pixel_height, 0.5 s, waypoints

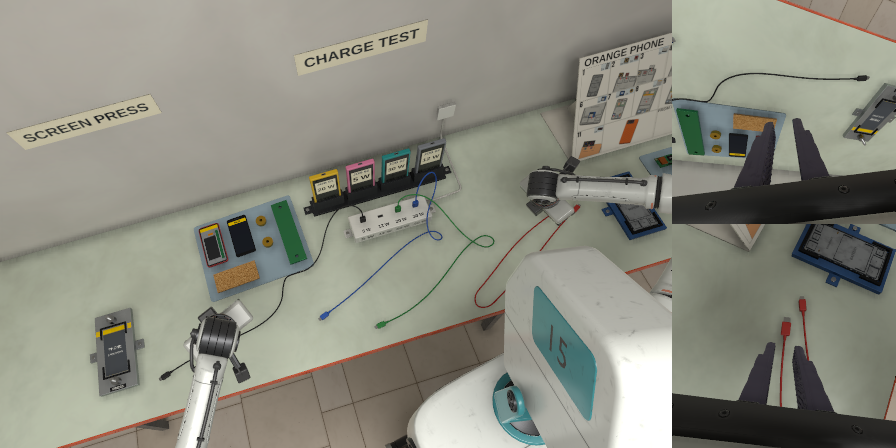R 472 1148 583, 38 90 24, 54 0 -84, 25. L -328 1025 268, -28 90 33, -76 0 -65, 25. Base. Camera 1215, -7 90 44, 100 7 0

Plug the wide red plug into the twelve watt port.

R554210016506498490500 L219322190 B500500500
